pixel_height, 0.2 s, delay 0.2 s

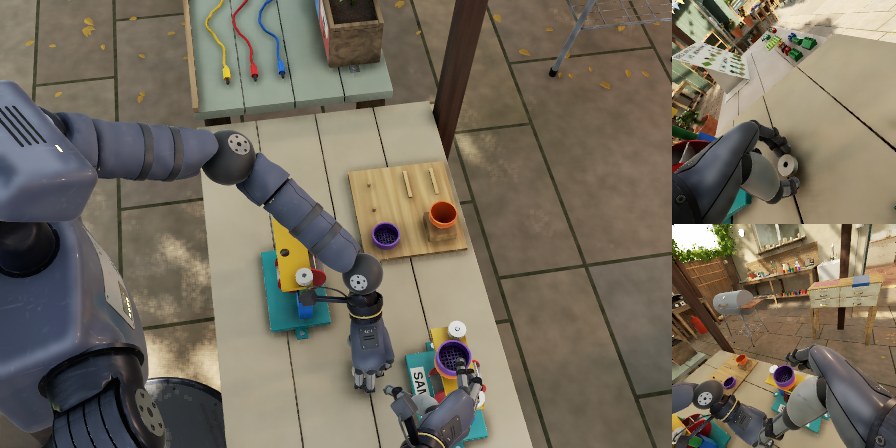R 164 1100 393, -25 64 72, 94 0 33, 96, tips 15 -12 123, 21 106 124, 4 106 125, -13 107 122, -28 104 102. L 79 1386 513, 0 100 0, -17 0 99, 37, tips 15 -21 125, 24 -72 126, 6 -73 125, -10 -40 66, -21 -39 60. Base. Camera 1403, 2 86 52, 100 -2 0

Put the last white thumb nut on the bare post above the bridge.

R426378303 L359369017500500500473t500491500i500511500m500509500r500500500l501500500 B500500500
